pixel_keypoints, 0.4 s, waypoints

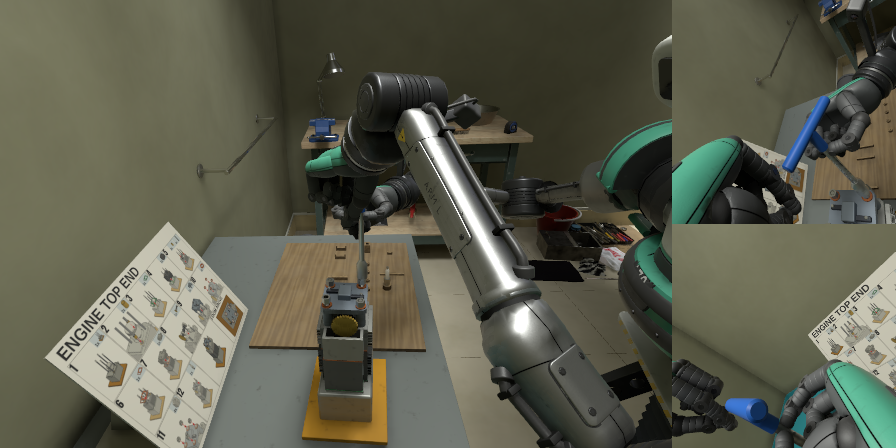R 39 -4 620, -6 43 -90, -99 8 11, 0, tips 17 38 105, 19 54 107, 6 45 62, -10 42 56, -22 42 51. L 18 -6 540, -3 82 57, 45 52 -72, 0, tips 10 -45 122, 21 -49 125, 6 -44 68, -10 -41 60, -21 -41 55. Base. Camera 646, -4 -90 -44

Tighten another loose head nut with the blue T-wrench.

R524457503530498503517499503t504519489i504481485m500500500r500500500l500500500 L517369501515498499508487500t502500500i500500500m500500500r500500499l500500500 B500500500
